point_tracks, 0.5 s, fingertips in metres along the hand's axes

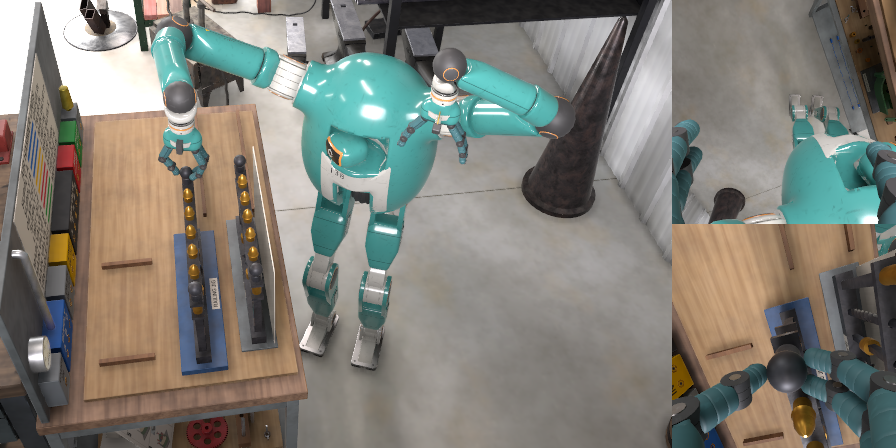R -371 -129 1856, -10 65 75, 99 10 5, 26, tips 0 -21 144, 12 24 145, -12 20 145. L 228 -178 1773, -6 68 73, -96 -24 15, 126, tips 0 75 145, 12 -74 147, -12 -74 147. Base. Camera 2446, 6 -68 -73
0: (181.4, 134.3, 1.766)
1: (174.4, 169.4, 1.855)
2: (193.3, 171.4, 1.857)
3 thumb: (0.000, -0.021, 0.144)
4 index: (0.012, 0.024, 0.145)
5 middle: (-0.012, 0.020, 0.145)
10: (440.2, 106.7, 1.685)
11: (401.7, 140.1, 1.784)
12: (462.6, 154.3, 1.763)
13 thumb: (0.000, 0.075, 0.145)
14 index: (0.012, -0.074, 0.147)
15 middle: (-0.012, -0.074, 0.147)
base: (0.000, 0.000, 0.000)

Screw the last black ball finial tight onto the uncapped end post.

0: (183.3, 133.3, 1.769)
1: (179.1, 175.7, 1.842)
2: (189.9, 166.5, 1.869)
3 thumb: (0.000, -0.019, 0.143)
4 index: (0.012, 0.022, 0.145)
5 middle: (-0.012, 0.019, 0.145)
10: (440.0, 107.6, 1.686)
11: (401.6, 140.9, 1.785)
12: (462.5, 155.0, 1.763)
